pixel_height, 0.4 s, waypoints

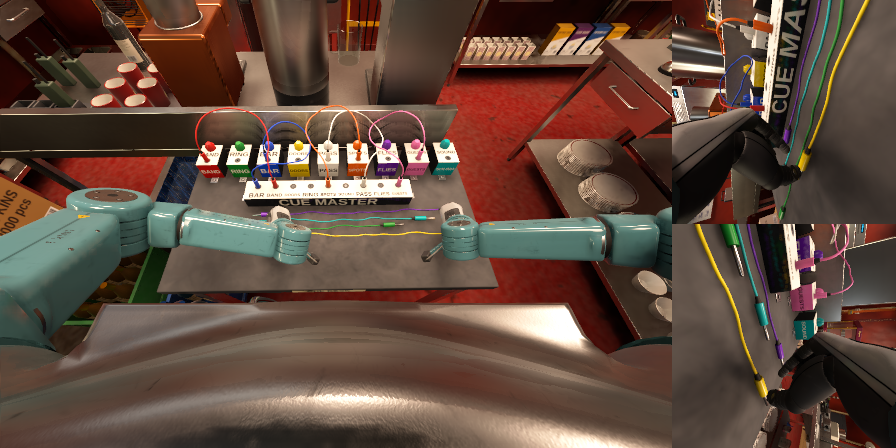R 350 571 294, 62 78 5, -7 0 100, 13, tips 15 27 124, 15 66 125, 7 44 74. L -192 572 282, -62 78 2, -3 0 -100, 12, tips 15 -27 124, 15 -66 125, 6 -43 74. Base. Head 0 62. Camera 611, 0 88 47, 100 0 0

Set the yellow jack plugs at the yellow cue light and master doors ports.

R452231011501499487499t500500500i500500500m500500500 L270238010501501513500t500500500i500500500m500500500 E500499
